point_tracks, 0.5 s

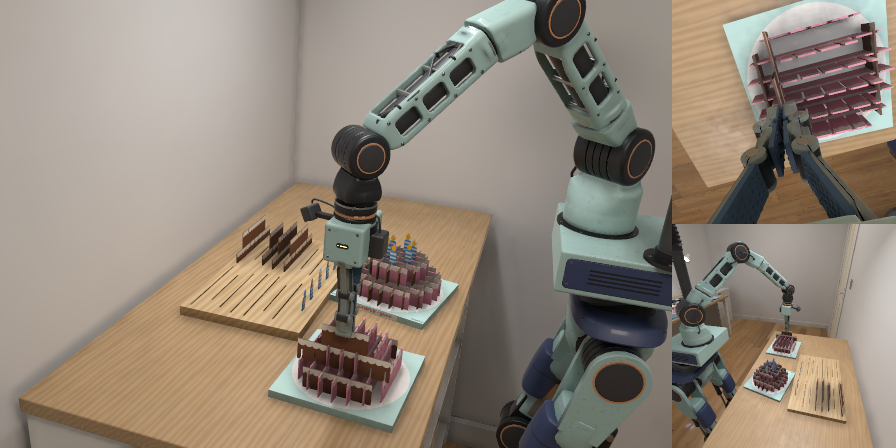R 15 157 1040, -7 92 37, 35 -33 88, 1. Base. Camera 669, 6 -92 -37
0: (350.7, 253.4, 0.995)
1: (342.4, 325.6, 1.031)
2: (347.0, 319.4, 1.049)
base: (0.000, 0.000, 0.000)

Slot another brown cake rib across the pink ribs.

0: (350.3, 261.3, 0.999)
1: (342.2, 332.7, 1.036)
2: (346.5, 326.8, 1.053)
